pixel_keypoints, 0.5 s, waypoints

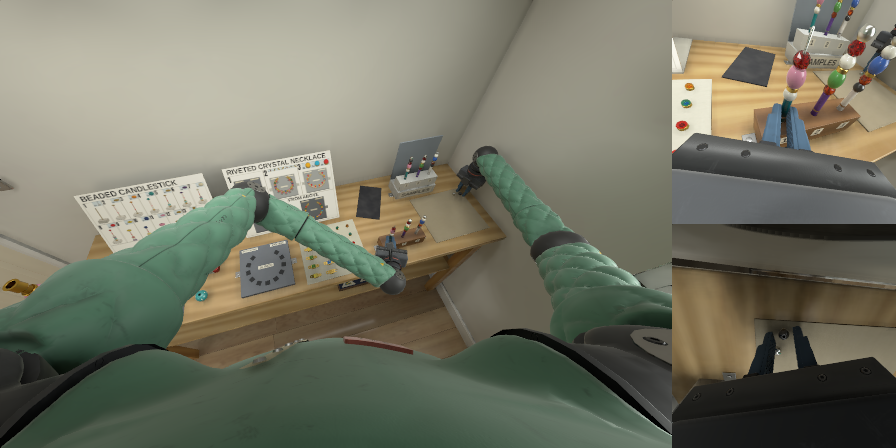R 613 -158 1092, 0 56 83, 56 68 -47, 26. L 216 62 893, 16 -59 79, 98 14 -10, 10. Base. Camera 846, 0 -56 -83

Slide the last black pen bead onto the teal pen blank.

R635426508620450504626456511 L554554501554523502550522501 B500500500
